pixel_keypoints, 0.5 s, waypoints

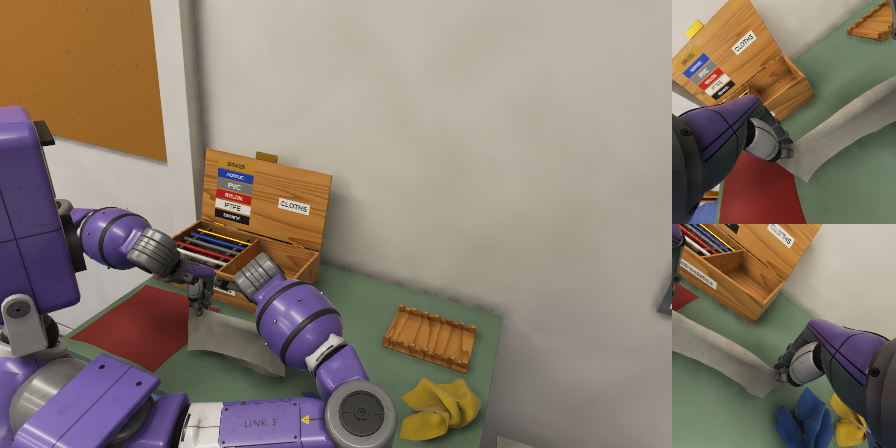R -112 221 967, -6 89 46, 39 -40 83, 0, tips 14 39 125, 22 51 126, 4 51 125, -13 47 122. L -298 186 1038, -6 89 46, -39 40 -83, 0, tips 15 -38 125, 20 -52 126, 3 -49 126, -13 -47 122. Base. Camera 787, 6 -89 -46

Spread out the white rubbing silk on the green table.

R445602507t502514495i499491497m500497498r500500500 L362569506t501484495i500508498m501506497r500500500 B500500500
